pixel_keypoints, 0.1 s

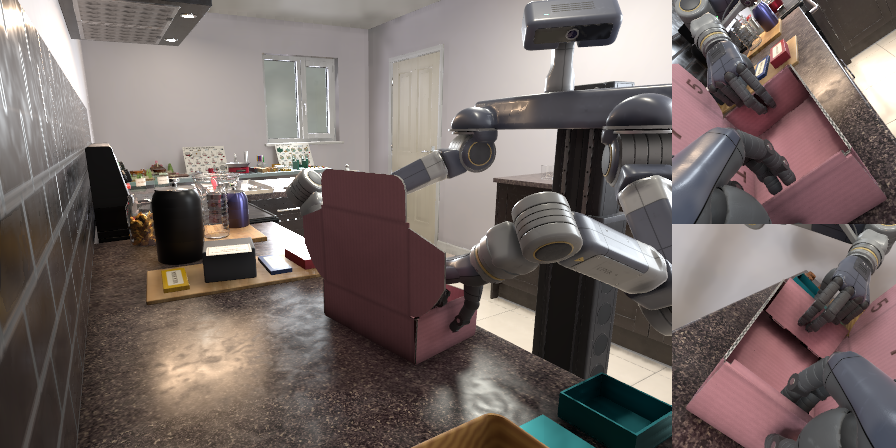R 38 123 851, 11 99 5, 61 -3 -79, 4, tips 16 37 123, 24 56 124, 6 57 123, -10 43 55, -22 42 51. L 175 150 681, -11 92 38, 60 37 -71, 32, tips 15 -26 123, 23 -73 125, 6 -73 124, -10 -41 62, -21 -40 56. Base. Camera 350, -2 -98 -22

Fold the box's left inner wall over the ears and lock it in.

R510509500515595500520597506t504533482i496486493m499489494r500499502l501500501 L618539511619652499596633496t500497500i500503500m500503500r500500500l500500499 B500500500
